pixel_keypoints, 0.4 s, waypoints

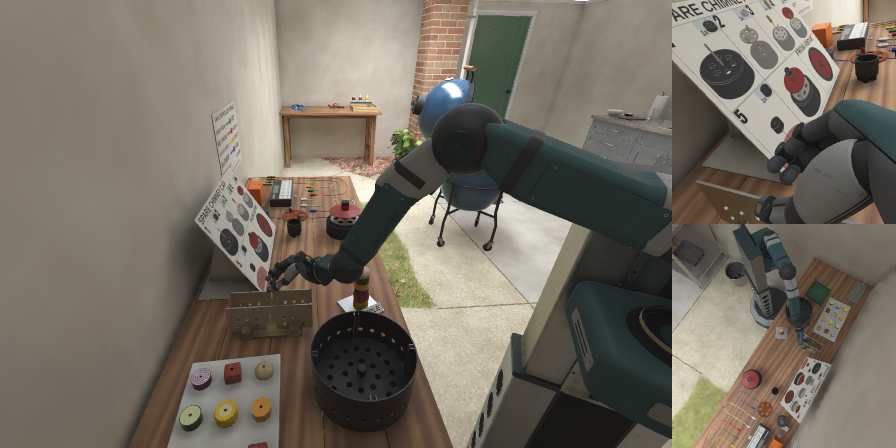R -167 155 800, -79 59 15, -16 -44 88, 22, tips 15 29 124, 24 66 125, 6 65 125. Base. Camera 1488, 2 -88 -48

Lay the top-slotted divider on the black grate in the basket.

R472566521436613516437596524t500499500m500500500 B500500500
